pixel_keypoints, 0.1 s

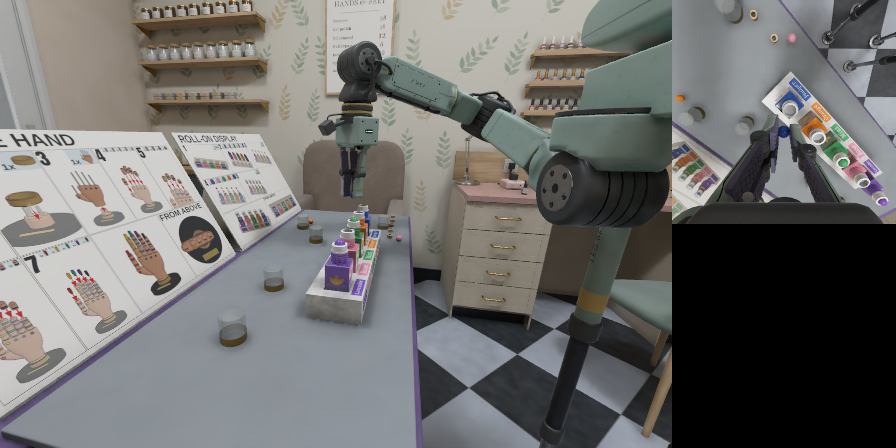R 40 -77 654, -2 96 29, 54 25 -80, 14. Base. Camera 263, 1 -96 -28

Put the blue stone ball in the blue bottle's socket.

R528365508524449498529450515 B500500500
